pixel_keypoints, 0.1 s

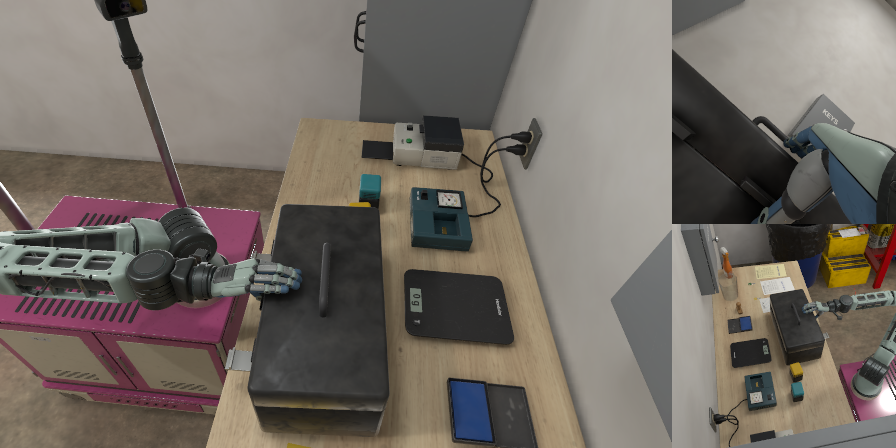R -100 115 747, 80 44 41, 60 -54 -59, 81, tips 12 -13 102, 18 88 105, 3 90 105, -11 90 102, -23 87 86. Camera 772, 2 -70 -72

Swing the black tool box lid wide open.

R383537472430598475460559472t500503501i500501500m500500500r500500500l500501499
